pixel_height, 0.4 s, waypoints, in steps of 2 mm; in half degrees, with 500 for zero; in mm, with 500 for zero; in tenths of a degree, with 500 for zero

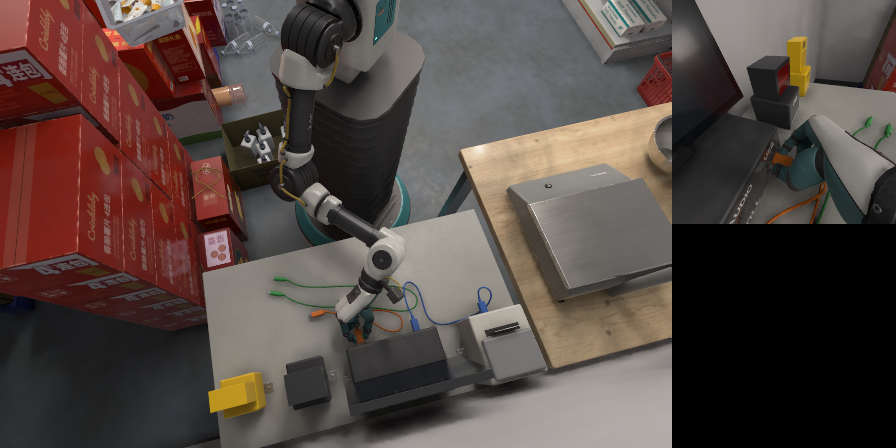R 31 940 81, 19 77 -60, -95 0 -30, 4, tips 14 33 124, 16 59 125, 7 45 63, -10 43 56, -22 42 51. Base. Camera 1844, -2 93 37, 100 3 0

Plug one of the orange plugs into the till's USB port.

R360337451500499500505t501496500i500504499m500500500r501499500l501499501 B500500500
